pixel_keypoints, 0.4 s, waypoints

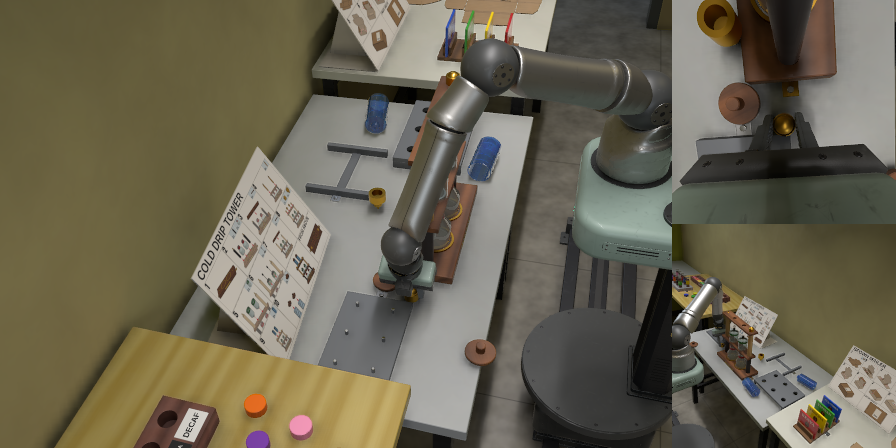R 164 144 1593, 18 47 87, 95 15 -28, 31. Camera 1217, -8 -74 -67

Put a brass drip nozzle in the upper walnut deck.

R573475424567518426578517434
